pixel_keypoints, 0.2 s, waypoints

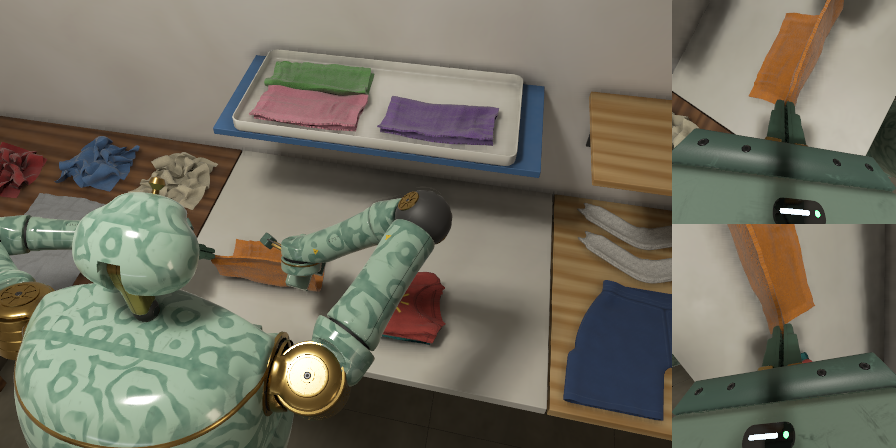R -68 100 1390, -1 19 98, 28 -94 18, 3. L -296 69 1422, 61 21 77, 6 95 -31, 2. Base. Camera 1217, -4 -67 -74

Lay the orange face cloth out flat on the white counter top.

R466567503467584502469574501 L329543503370563502371554501 B500500500
